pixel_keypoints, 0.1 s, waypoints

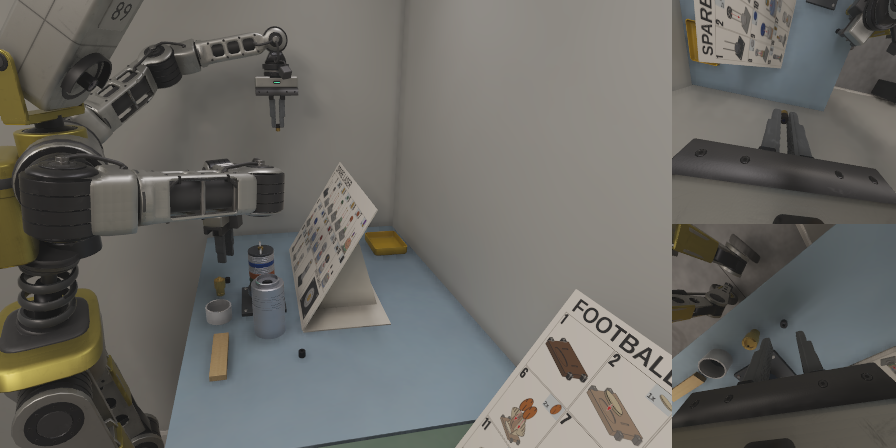R -275 76 1086, -1 94 35, 19 -35 92, 34. L -159 -275 1186, -1 93 36, -98 6 -17, 10. Base. Camera 1397, 1 -93 -35

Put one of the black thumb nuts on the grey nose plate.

R387498515388571514392557514 L440279500438348501445348499 B500500500
